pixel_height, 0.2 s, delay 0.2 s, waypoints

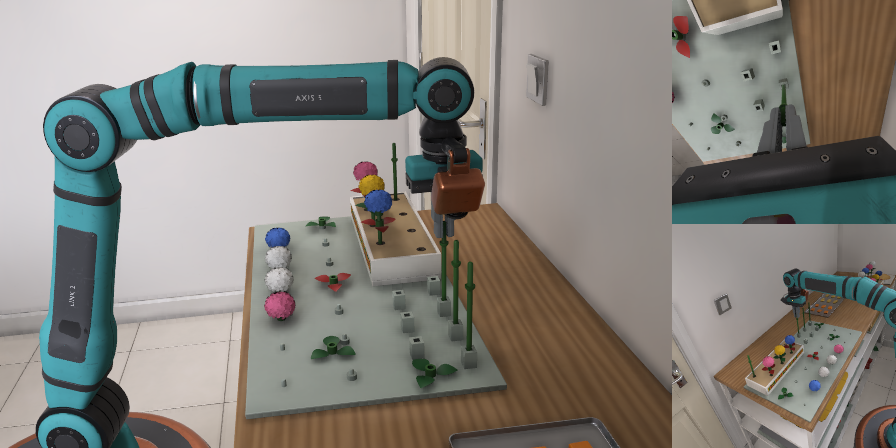R 145 428 971, 0 100 0, 99 0 10, 7. Camera 595, -3 39 92, 100 7 0

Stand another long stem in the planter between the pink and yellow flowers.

R443198217500501500496
